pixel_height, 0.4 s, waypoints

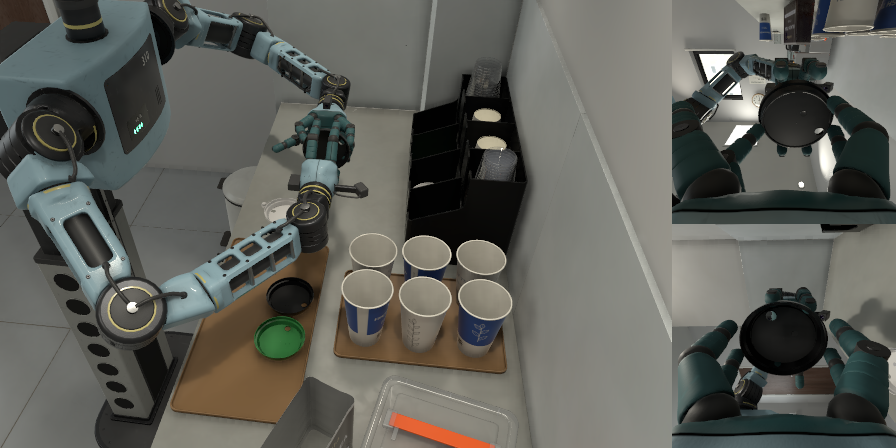R -19 621 903, 13 0 99, -1 100 0, 96, tips 18 -56 131, 19 56 132, -19 55 132, -19 -56 131. L -32 629 927, -13 -1 -99, 99 0 -13, 112, tips 19 52 131, 19 -92 115, -19 -30 132, -19 60 131. Base. Camera 855, 0 67 74, 100 0 0

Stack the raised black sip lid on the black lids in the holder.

R321167231495500498505t500498500i500503500m500503500r500498500 L320146226t500496501i500500500m500509499r500497501 B500500500
